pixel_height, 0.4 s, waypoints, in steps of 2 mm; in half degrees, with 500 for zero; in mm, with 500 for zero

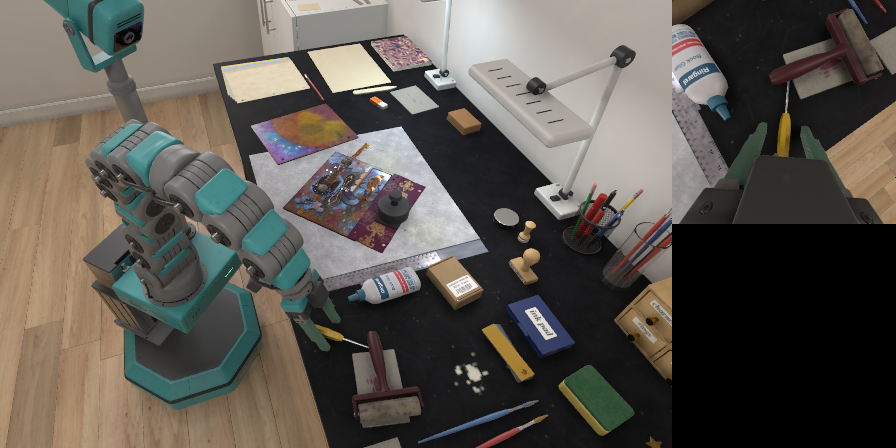R -9 736 383, 38 91 -13, -33 0 -94, 49. Camera 1513, 0 75 66, 100 -1 0

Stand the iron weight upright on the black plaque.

R328330389500500499486
